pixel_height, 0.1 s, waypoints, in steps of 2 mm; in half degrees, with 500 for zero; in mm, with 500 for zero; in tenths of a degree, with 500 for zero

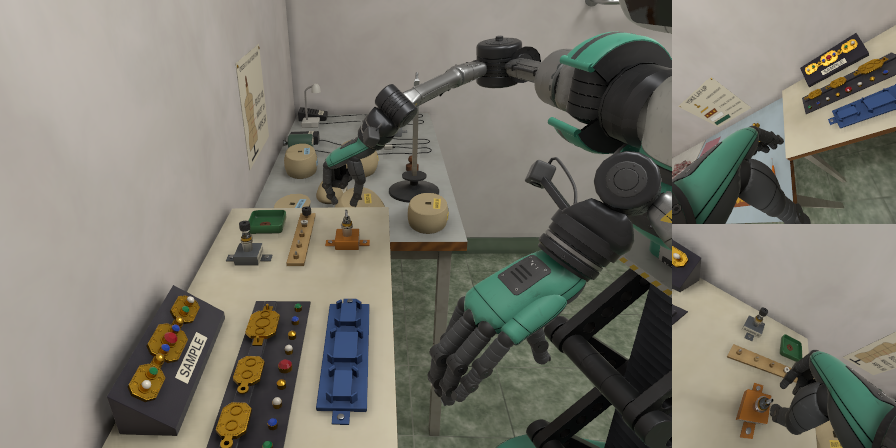R -4 465 981, 0 100 0, -94 0 33, 13, tips 15 27 124, 15 68 126, 7 44 74, -10 40 66, -22 39 59. L 143 395 417, 0 100 0, 97 0 24, 96, tips 15 12 123, 21 -106 124, 4 -106 125, -12 -107 122, -28 -104 102. Base. Camera 1388, -2 47 88, 100 5 0

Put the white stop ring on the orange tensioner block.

R326192463500500500499t500500500i500500500m500499499r500500500l500500501 L490364496 B500500500
